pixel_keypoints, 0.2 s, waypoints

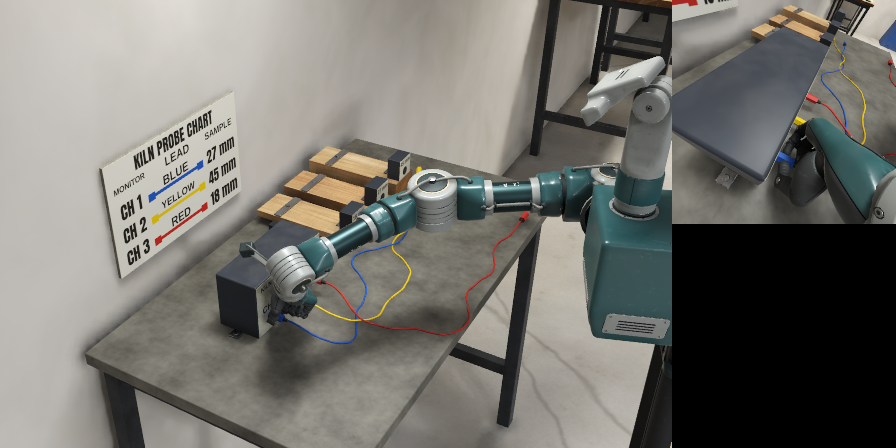R -122 197 1713, -37 79 50, 43 -33 84, 1, tips 17 37 106, 18 60 109, 6 45 63, -10 43 56, -22 42 51. Base. Camera 1957, -1 -84 -54

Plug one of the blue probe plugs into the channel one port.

R461575499437645497444637500t500497501i500503500m500500500r500500500l500500500 B499500500
